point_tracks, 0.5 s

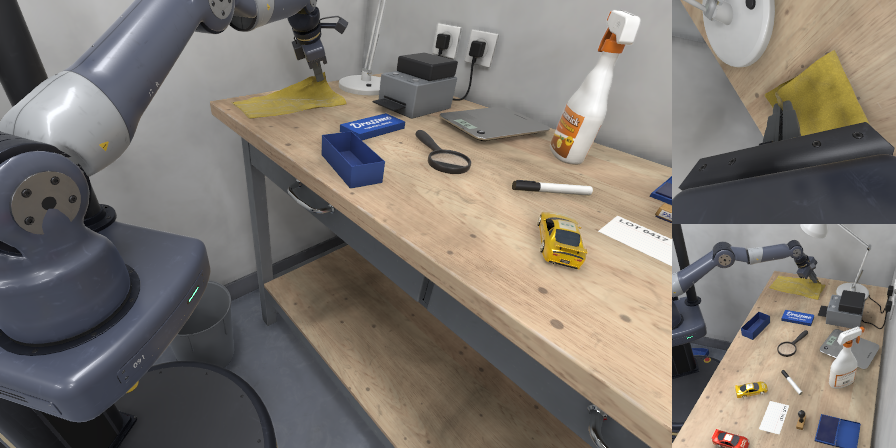R -47 -409 1000, 16 43 89, 28 84 -46, 2. Camera 1224, 4 -81 -59
0: (308.0, 35.6, 0.893)
1: (316.8, 71.7, 1.005)
2: (318.9, 76.9, 0.995)

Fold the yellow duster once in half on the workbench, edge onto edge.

0: (307.5, 51.5, 0.940)
1: (316.0, 82.3, 1.054)
2: (318.7, 86.9, 1.046)
